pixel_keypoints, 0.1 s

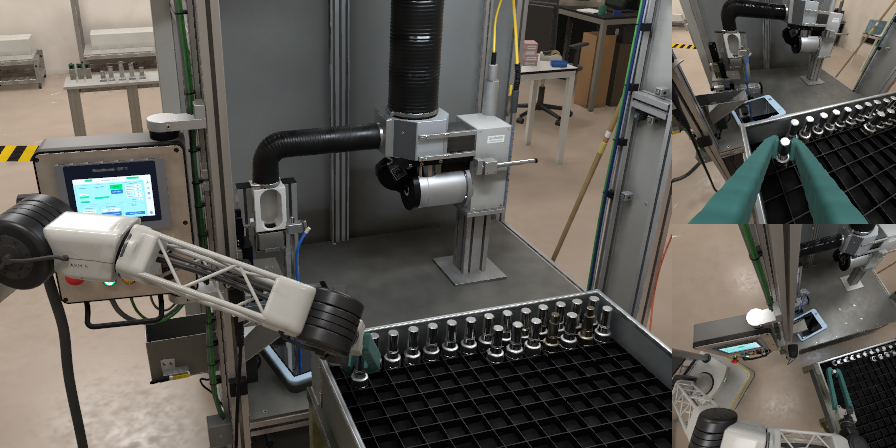R 49 292 1497, 14 33 93, 98 8 -18, 25. Camera 1767, 0 -90 -43

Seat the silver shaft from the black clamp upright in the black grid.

R515687500517700499526701501
